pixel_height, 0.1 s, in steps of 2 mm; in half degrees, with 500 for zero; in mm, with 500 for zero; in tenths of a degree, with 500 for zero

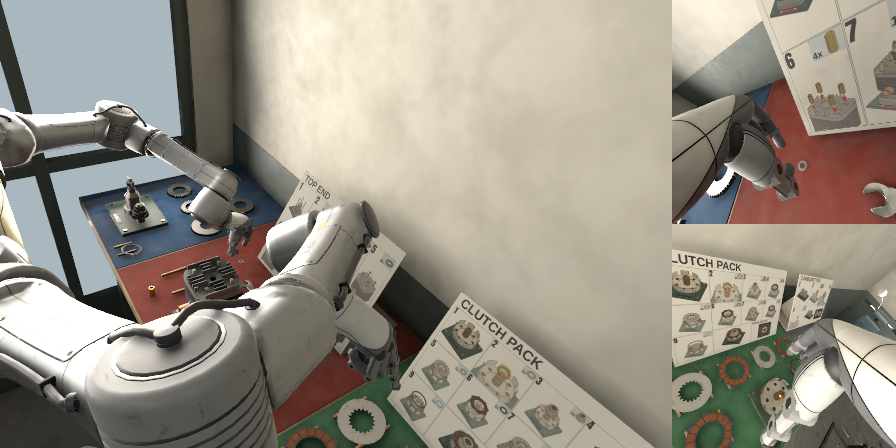R 102 586 453, 0 100 0, 92 0 -40, 74, tips 9 -10 133, 16 112 134, 7 47 81, -11 43 71. L -182 858 1047, 1 100 3, -40 3 -92, 12, tips 16 -30 122, 18 -71 124, 7 -47 81, -11 -43 71. Base. Camera 1757, 6 58 82, 99 -11 0

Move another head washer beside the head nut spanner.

R358366585500500500499t500500500i500500500m499500500r500500500 L239249448500500500501t501500500m500500500r500500500 B500500500
